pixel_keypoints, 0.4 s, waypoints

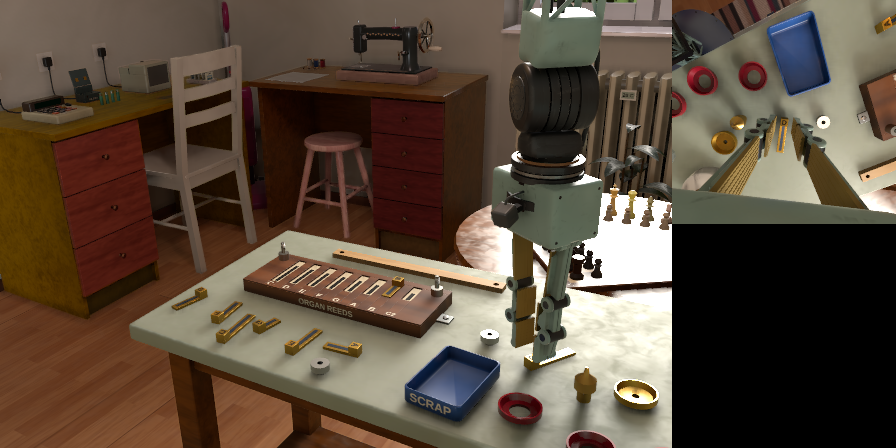R 277 158 957, 4 93 38, -44 -32 84, 32. Base. Camera 1326, -4 -93 -37

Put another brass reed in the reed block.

R700569509
